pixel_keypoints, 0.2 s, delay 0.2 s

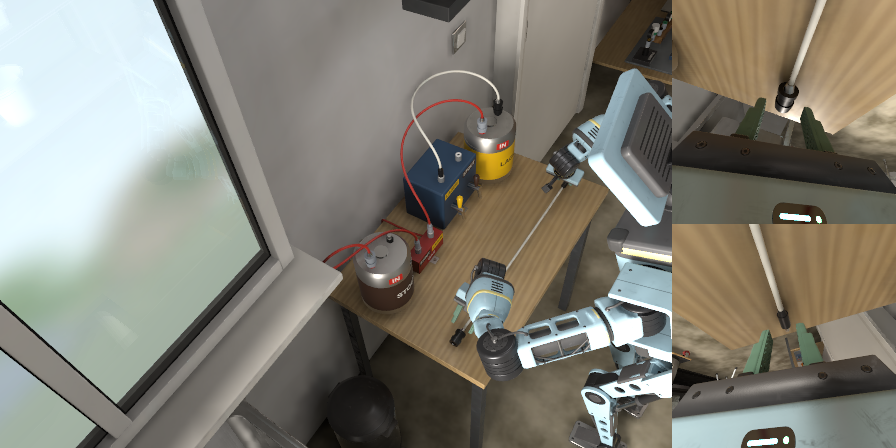R 792 -154 2137, 35 19 92, -79 -46 40, 34. L 382 299 1854, -24 78 57, 80 49 -34, 49. Base. Camera 2525, -16 -61 -78

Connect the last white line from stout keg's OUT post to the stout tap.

R722421522734440518719432520 L634620513631671512611654513 B500500500
